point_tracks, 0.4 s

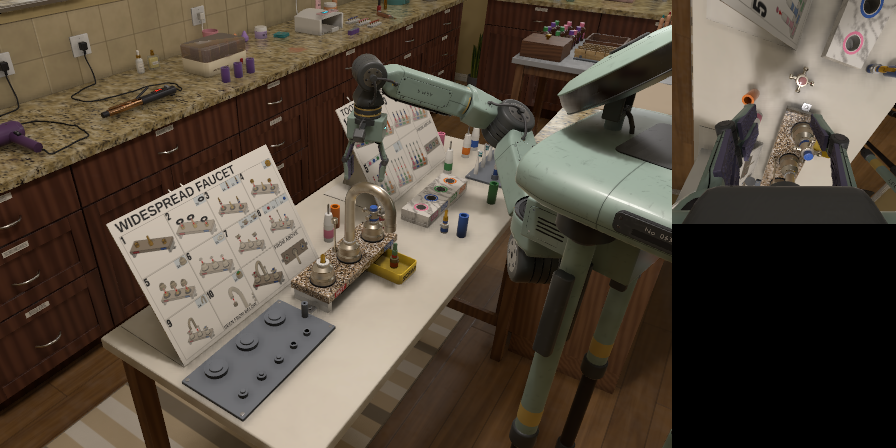R 71 -126 1381, -1 84 54, 96 17 -25, 68. Base. Camera 1664, 0 -84 -54
0: (366.1, 125.1, 1.316)
1: (346.8, 168.7, 1.392)
2: (382.0, 173.9, 1.370)
base: (0.000, 0.000, 0.000)

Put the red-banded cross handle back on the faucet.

0: (381.1, 150.5, 1.369)
1: (361.8, 194.7, 1.430)
2: (396.4, 193.0, 1.437)
